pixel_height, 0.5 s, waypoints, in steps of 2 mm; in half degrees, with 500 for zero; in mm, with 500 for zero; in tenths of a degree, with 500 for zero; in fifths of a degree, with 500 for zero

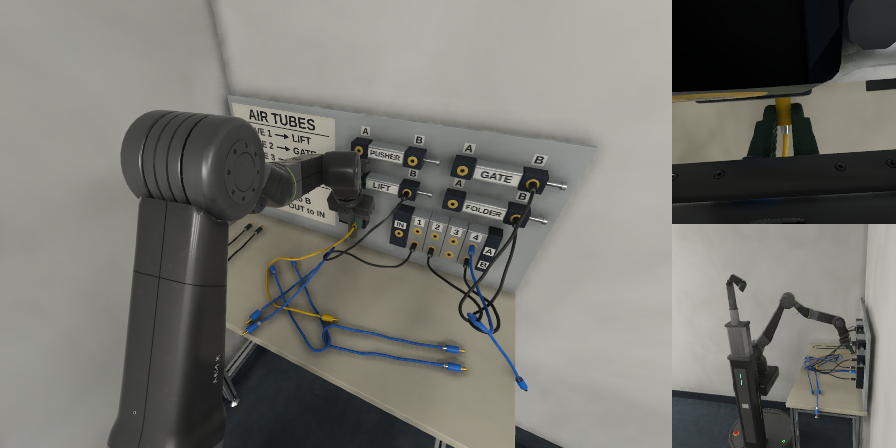R 54 487 645, 18 92 36, 90 0 -44, 13. Base. Head -63 37. Camera 1417, 0 61 80, 100 0 0

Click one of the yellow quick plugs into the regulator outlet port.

R354222465500500500519 B500501500 E501500
